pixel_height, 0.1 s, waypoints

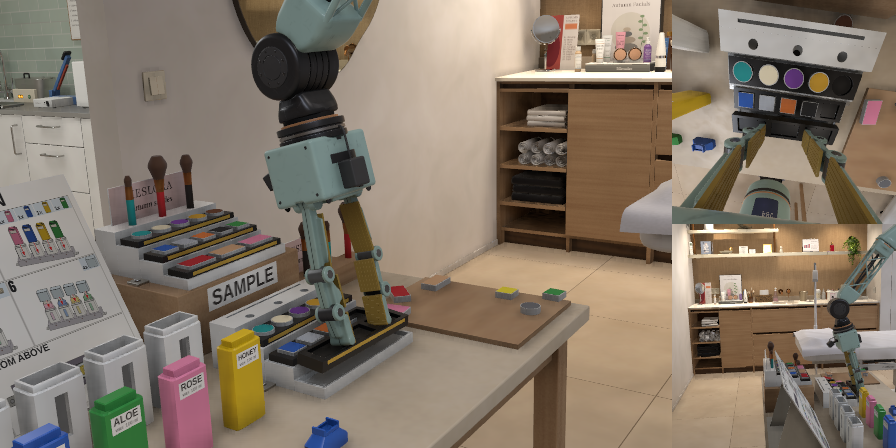R 10 385 1015, 19 97 -16, 59 2 81, 72. Camera 455, -1 25 97, 100 5 0

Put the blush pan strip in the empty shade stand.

R358326055500500500490
